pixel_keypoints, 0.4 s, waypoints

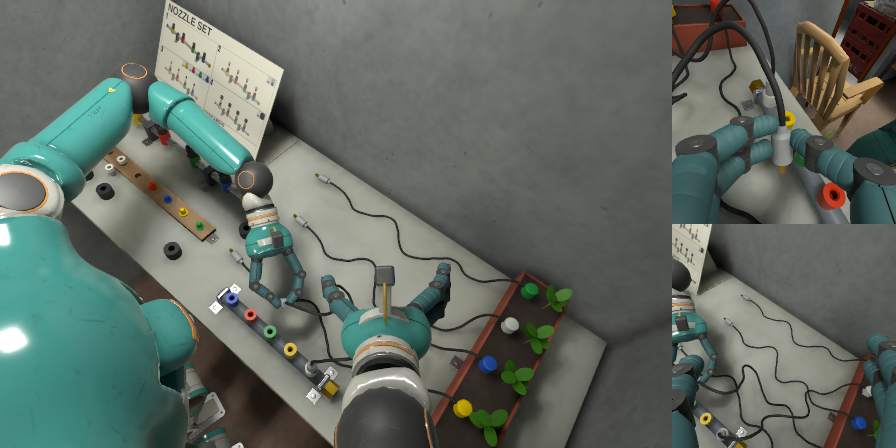R 63 74 505, 11 -36 93, 99 -6 -14, 126, tips 0 -75 146, 12 74 147, -12 74 147. L -102 145 758, 23 97 2, -92 22 -33, 9, tips 0 12 143, 12 -12 145, -12 -15 145. Base. Camera 850, 7 -54 -84

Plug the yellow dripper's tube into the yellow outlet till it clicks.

R548673501 L439551522444645480454642473t500475486i500520491m500522490
